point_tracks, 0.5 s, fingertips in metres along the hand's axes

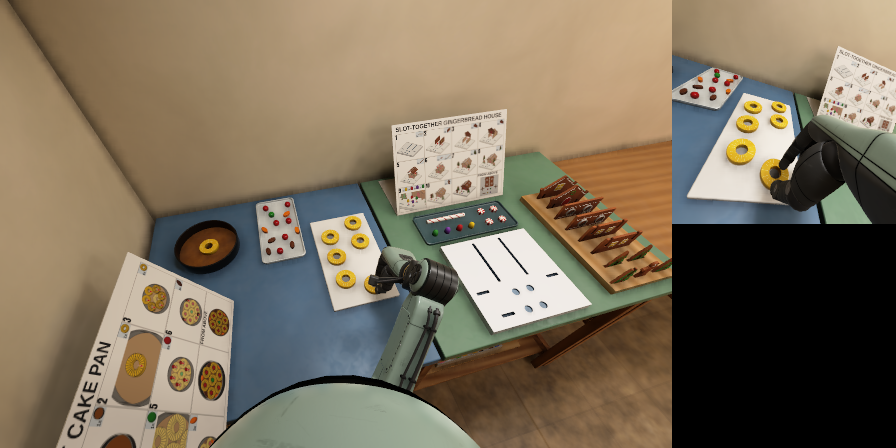R 115 154 804, -25 63 74, 9 -74 66, 9, tips 19 36 149, 21 76 150, 8 52 90, -13 48 80. Base. Camera 766, 0 -67 -74
0: (396.0, 256.1, 0.716)
1: (378.3, 285.6, 0.795)
2: (378.2, 276.2, 0.814)
3 thumb: (0.019, 0.036, 0.149)
4 index: (0.021, 0.076, 0.150)
5 middle: (0.008, 0.052, 0.090)
6 ring: (-0.013, 0.048, 0.080)
base: (0.000, 0.000, 0.000)

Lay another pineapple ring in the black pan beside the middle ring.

0: (392.6, 264.1, 0.742)
1: (375.8, 292.4, 0.819)
2: (375.8, 282.2, 0.840)
3 thumb: (0.019, 0.034, 0.149)
4 index: (0.021, 0.078, 0.150)
6 ring: (-0.013, 0.048, 0.079)
